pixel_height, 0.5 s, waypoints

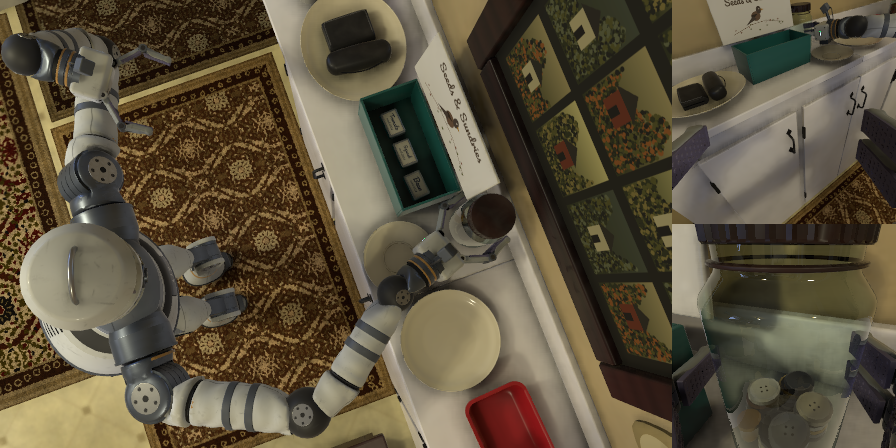R 282 1071 128, 76 15 63, 64 0 -77, 106. L -323 979 341, 92 33 -21, -25 9 -96, 120. Camera 1134, 0 99 11, 100 0 0

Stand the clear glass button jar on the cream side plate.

R481217063500500500473
